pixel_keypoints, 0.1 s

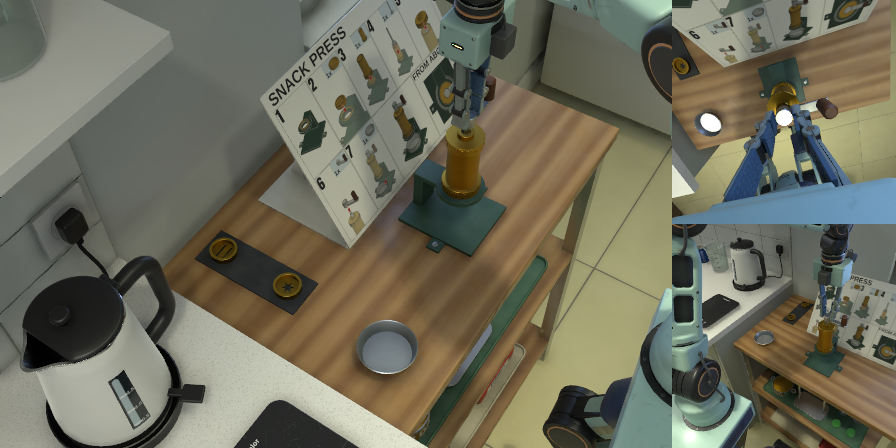R 191 -168 1284, 4 61 79, 59 -66 47, 25. Base. Camera 1176, -5 -61 -79

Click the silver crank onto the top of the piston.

R635248512626347516633334507 B500500500
